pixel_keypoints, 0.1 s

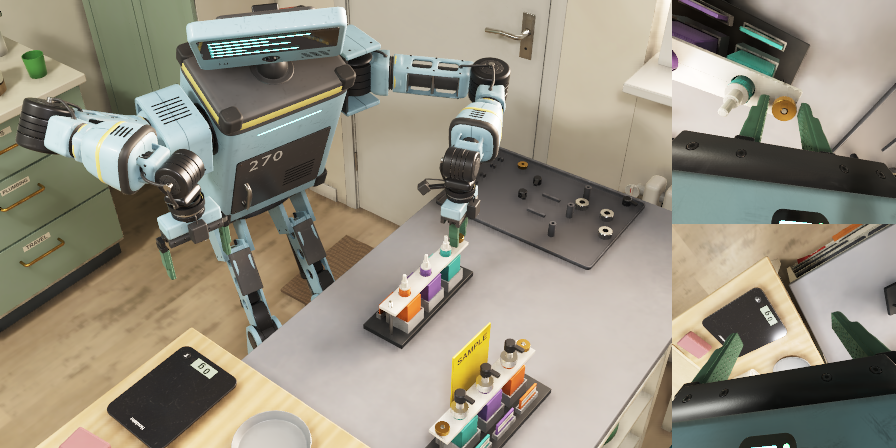R -270 71 1585, 6 78 63, 83 -39 40, 110. L 290 29 1909, 6 78 62, 49 -57 66, 36. Base. Camera 1362, -6 -77 -63

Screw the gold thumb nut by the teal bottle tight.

R353481500 L623457500619506502621528498 B500500500
